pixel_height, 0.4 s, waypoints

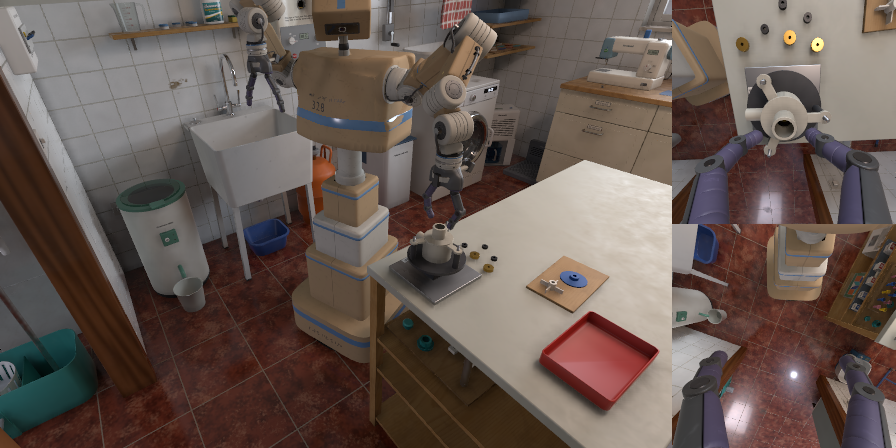R -240 317 1193, 0 100 0, 80 0 -60, 126, tips 0 -74 146, 0 74 147. L 243 517 797, 0 100 0, 55 0 -84, 49, tips 0 33 146, 0 -32 147. Base. Camera 702, -3 55 84, 100 5 0

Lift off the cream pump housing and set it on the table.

R264104385500500500500 L439228153500500500496t500498500i500502500 B500500500
